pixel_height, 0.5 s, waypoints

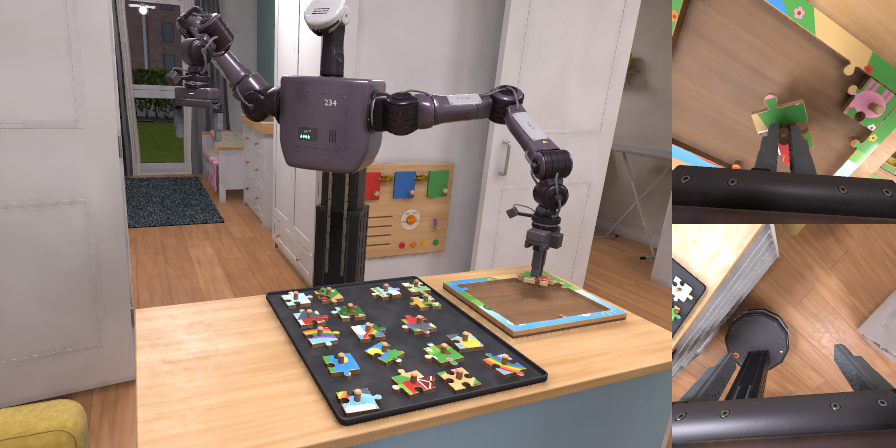R -358 162 1336, 0 100 0, -93 0 36, 110. L 551 462 1221, 0 100 0, 68 0 73, 11. Base. Camera 547, 1 28 96, 100 -5 0

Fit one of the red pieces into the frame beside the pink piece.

R197134384500500500500 L556268077500576500489
